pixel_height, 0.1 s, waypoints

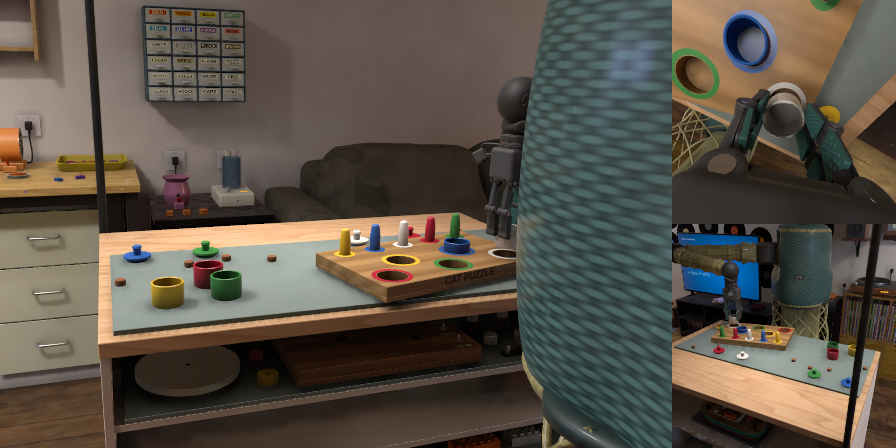R 333 286 1182, -1 100 0, 82 1 57, 47. Camera 380, 1 24 97, 100 -2 0

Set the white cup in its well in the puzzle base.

R507232080500499500490
